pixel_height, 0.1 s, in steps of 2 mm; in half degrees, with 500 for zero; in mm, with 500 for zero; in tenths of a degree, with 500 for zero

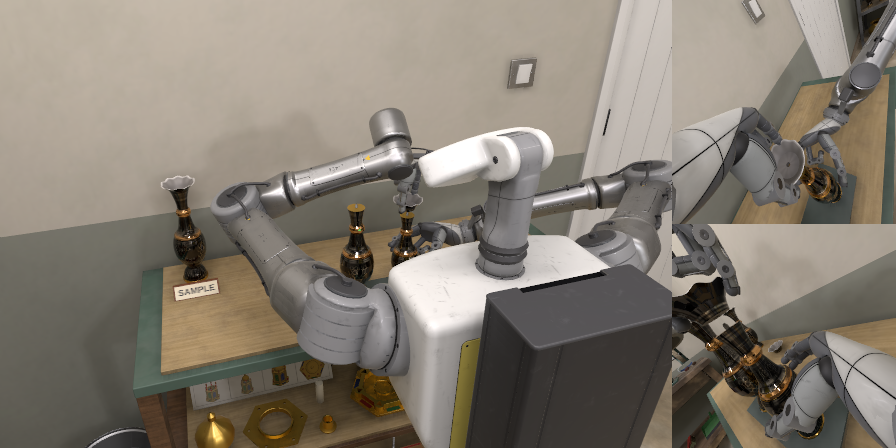R 163 688 1086, -75 38 -54, -59 0 81, 85, tips 10 0 134, 25 102 136, 7 101 135, -11 44 71. L 159 538 1081, 0 100 0, -41 0 -91, 38, tips 12 -13 134, 17 -86 135, 7 -48 68, -11 -46 60. Base. Camera 1593, -1 48 88, 100 3 0

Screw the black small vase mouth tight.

R406253452500500500499t499501501i500500500m500500500r501500500 L408200528500500500485t497488499i500510499m500500500r500500500 B500500500
